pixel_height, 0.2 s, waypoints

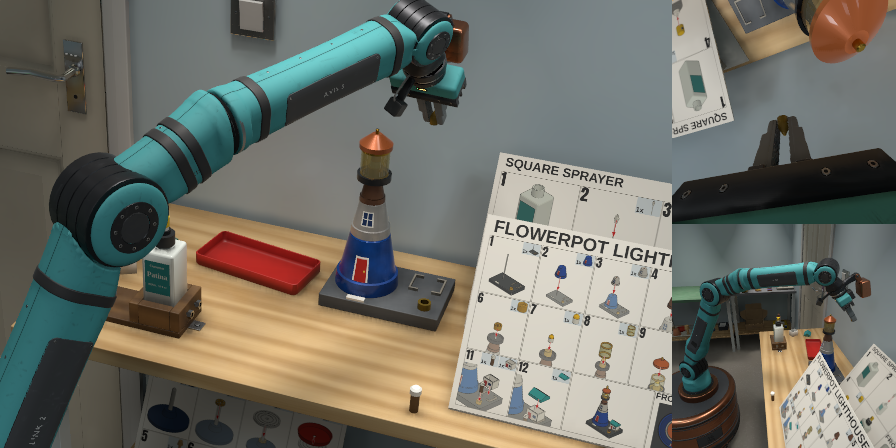R 203 737 1704, 23 82 52, -91 0 41, 13. Camera 1069, 3 49 87, 100 -5 0

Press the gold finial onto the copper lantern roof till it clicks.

R403101361500515500487
